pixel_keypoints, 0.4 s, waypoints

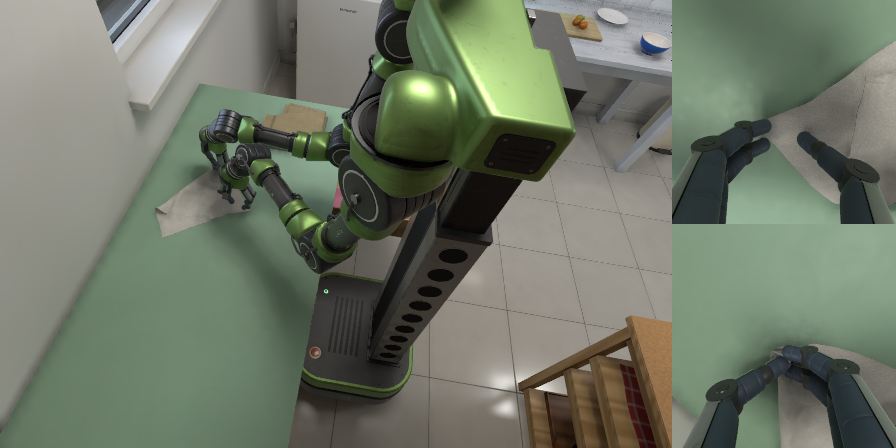R -405 -201 1339, -17 52 83, 82 55 -17, 0, tips 0 -4 141, 12 7 144, -12 6 144. L -310 -71 1262, -8 57 81, -97 -23 7, 28, tips 0 23 146, 12 -22 146, -12 -22 146. Base. Camera 1190, 9 -57 -82

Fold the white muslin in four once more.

R377373500t500511495i500490495m500489495 L397433511395466511409472511t500500500i500500500m500500500 B500500500
